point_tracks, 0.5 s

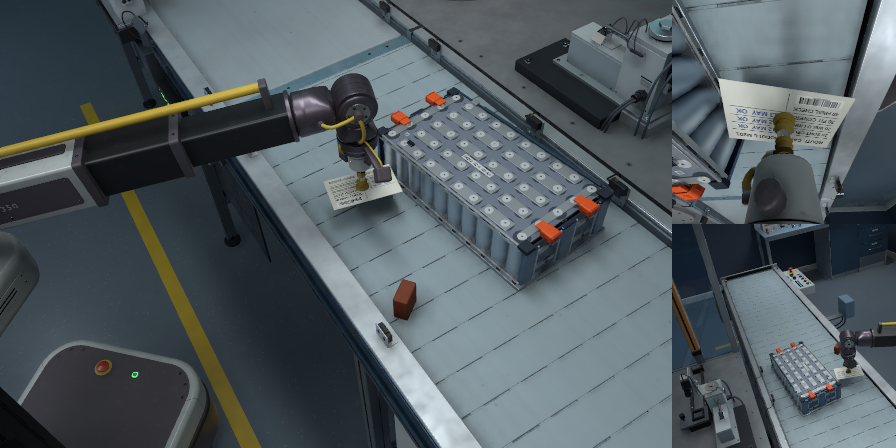R 48 -68 1142, 10 66 75, -78 52 -35, 0. Camera 879, -10 -66 -75
0: (356.4, 134.9, 1.053)
1: (365.6, 182.7, 1.146)
2: (357.1, 188.2, 1.139)

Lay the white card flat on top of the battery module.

0: (392.7, 95.5, 0.996)
1: (399.3, 149.1, 1.089)
2: (390.5, 154.7, 1.083)
